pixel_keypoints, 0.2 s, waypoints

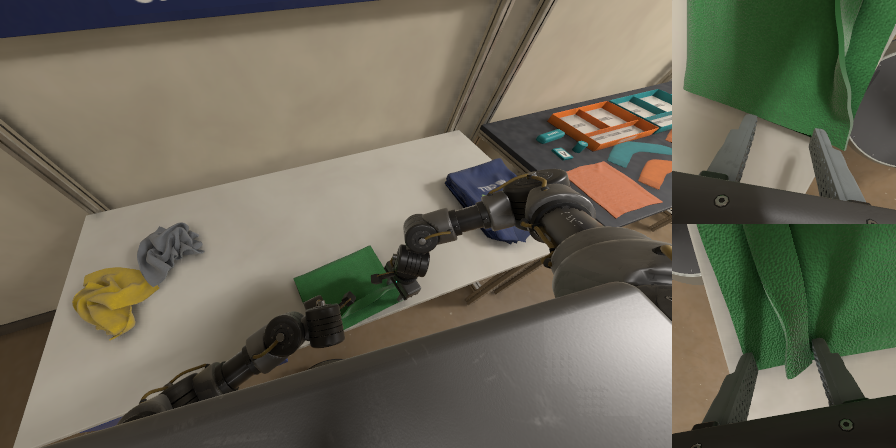R 192 212 784, 0 58 82, -43 -74 52, 50. L -53 266 691, -15 29 95, 41 89 -21, 48. Base. Head -14 54. Camera 1604, 0 -58 -81

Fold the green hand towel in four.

R568578493565613497554587491 L484643500 B500500500 E500500
